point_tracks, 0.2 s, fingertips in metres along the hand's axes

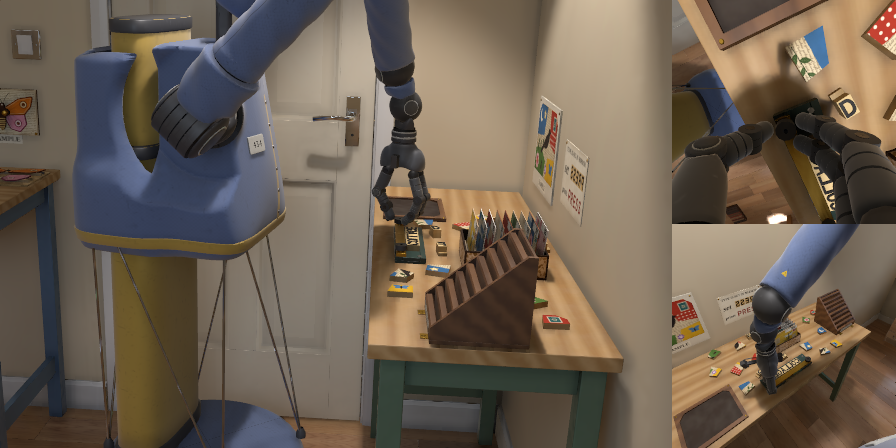R 154 -25 2042, -3 96 28, 87 17 -46, 25, tips 0 -25 177, 15 23 178, -15 23 178. Base. Camera 1414, 3 -96 -28
0: (401.2, 164.5, 2.009)
1: (390.1, 211.4, 2.053)
2: (406.9, 214.4, 2.032)
3 thumb: (0.000, -0.025, 0.177)
4 index: (0.015, 0.023, 0.178)
5 middle: (-0.015, 0.023, 0.178)
base: (0.000, 0.000, 0.000)

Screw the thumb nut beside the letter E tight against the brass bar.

0: (400.9, 165.4, 2.008)
1: (388.9, 213.1, 2.045)
2: (407.4, 214.4, 2.039)
3 thumb: (0.000, -0.024, 0.177)
